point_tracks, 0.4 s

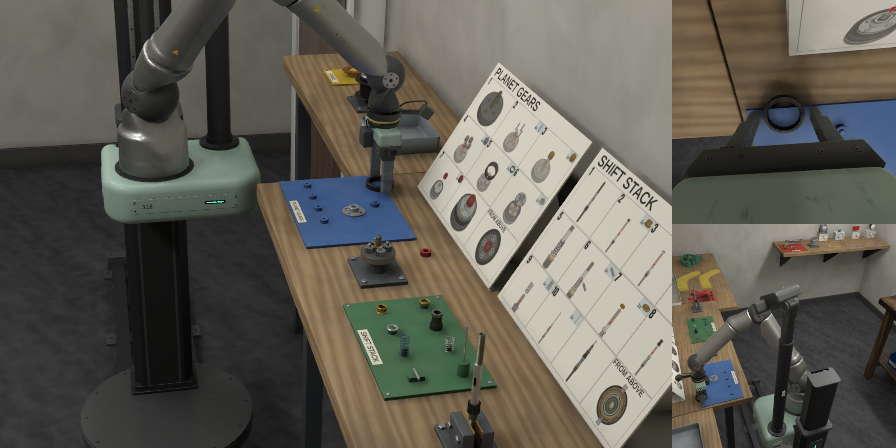R 91 -93 2067, -3 89 45, 23 45 -86, 74. Base. Camera 865, 3 -89 -45
0: (382.5, 123.0, 2.012)
1: (373.4, 168.6, 2.107)
2: (385.8, 187.3, 2.026)
base: (0.000, 0.000, 0.000)

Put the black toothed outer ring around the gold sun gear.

0: (382.5, 121.3, 2.011)
1: (375.2, 169.5, 2.095)
2: (384.1, 183.0, 2.036)
